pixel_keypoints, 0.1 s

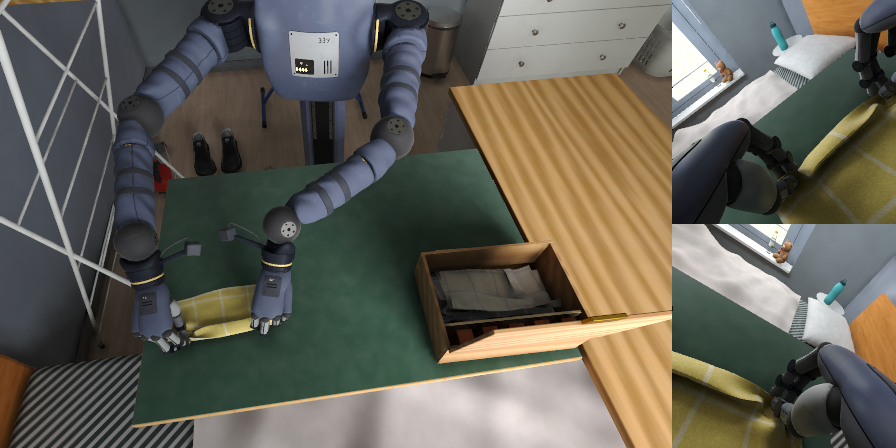R -316 233 789, 16 64 75, 10 74 -66, 0, tips 17 44 122, 23 56 125, 5 54 123, -10 42 56, -22 42 51. L -155 205 809, -15 66 74, 5 -74 67, 0, tips 16 -42 123, 24 -55 125, 6 -55 124, -10 -41 57, -22 -41 51. Base. Camera 799, 0 -58 -82

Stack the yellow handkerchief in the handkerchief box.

R315619489347656490345669490t501513494i499493497m500495497r500500500l500500500 L427594489t502485494i498508497m499507497r499499499l500500499 B500500500
